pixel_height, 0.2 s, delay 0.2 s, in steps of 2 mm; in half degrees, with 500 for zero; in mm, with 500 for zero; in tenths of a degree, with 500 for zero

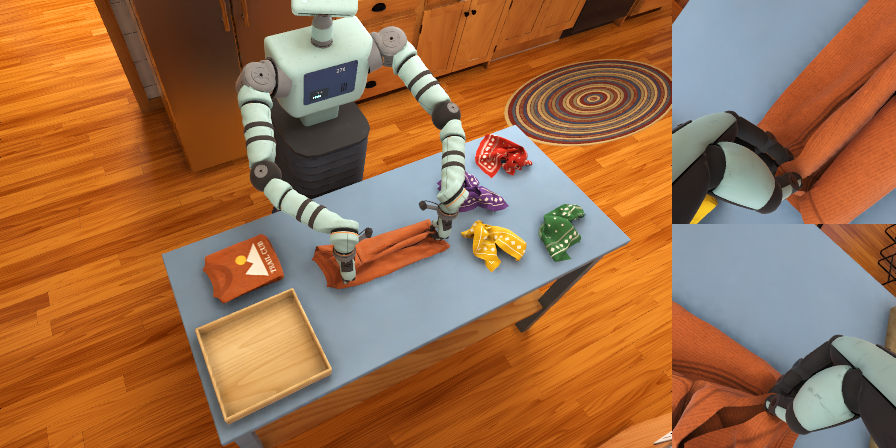R 67 1212 655, -7 91 42, 15 42 -89, 0, tips 15 39 102, 16 48 105, 3 41 102. L 353 1221 820, -23 84 50, -36 -55 76, 0, tips 14 -38 101, 18 -49 105, 3 -45 103. Base. Camera 2098, 2 82 57, 100 -3 0

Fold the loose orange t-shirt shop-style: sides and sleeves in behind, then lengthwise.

R345272442500504500500t501519490i500481492m500497498 L431229438t503482490i498517493m500503498 B500500500
